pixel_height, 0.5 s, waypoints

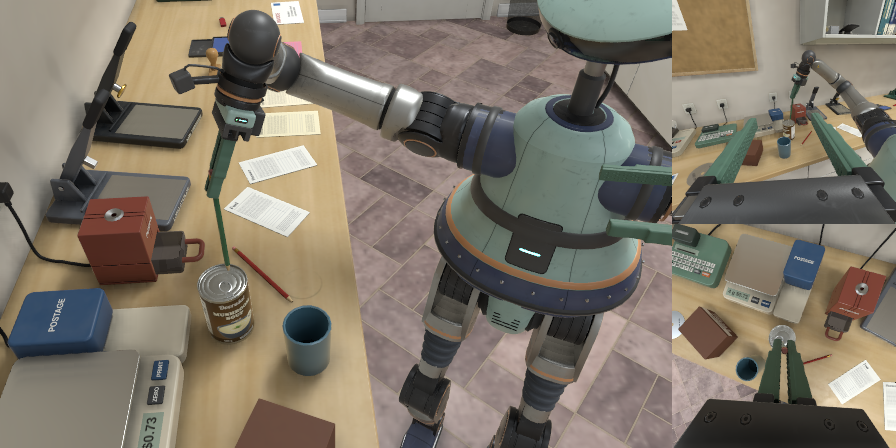R -183 541 639, -34 91 -25, -34 13 93, 7. L 315 417 472, -97 7 23, 22 -5 97, 80. Camera 847, 0 69 72, 100 0 0

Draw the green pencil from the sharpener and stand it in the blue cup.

R280220284492500496493 L615199430
